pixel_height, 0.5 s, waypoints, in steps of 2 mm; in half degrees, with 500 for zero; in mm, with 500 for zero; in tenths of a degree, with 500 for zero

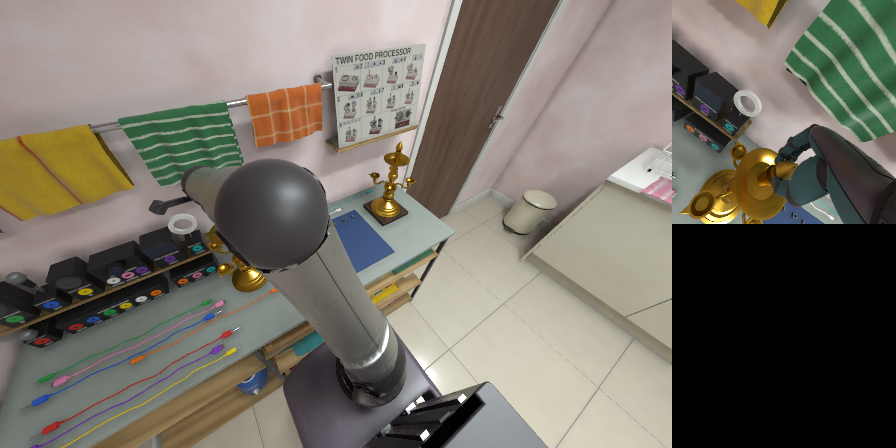R -353 491 472, -1 100 4, -55 -4 83, 14, tips 15 30 124, 23 58 125, 6 60 125, -10 43 56, -22 42 51. Base. Camera 1654, 0 74 68, 100 0 0

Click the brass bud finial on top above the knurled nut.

R217216586500500500486t501510498i499495499m500495498r500500500l500500501 B500500500
